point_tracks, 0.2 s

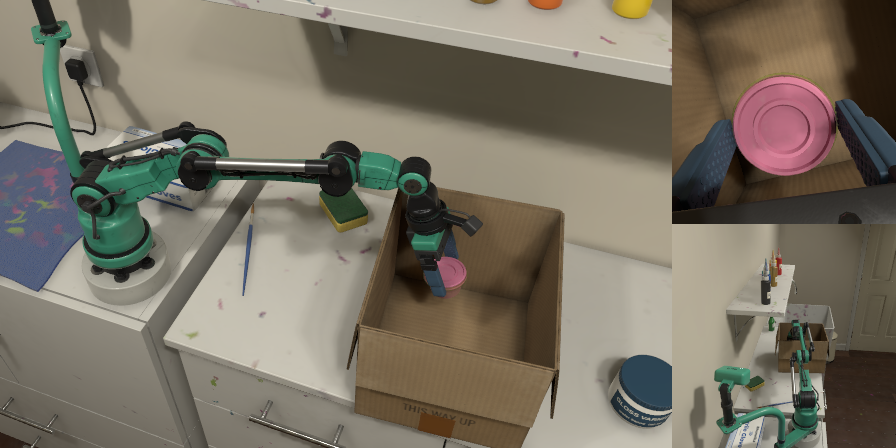R 162 69 944, 33 74 59, -36 67 -64, 64. Camera 867, 0 -70 -71
0: (424.3, 208.8, 0.873)
1: (450.8, 249.6, 0.971)
2: (436.4, 290.2, 0.917)

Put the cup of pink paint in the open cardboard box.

0: (424.8, 225.2, 0.907)
1: (442.3, 263.4, 1.009)
2: (429.1, 301.3, 0.958)
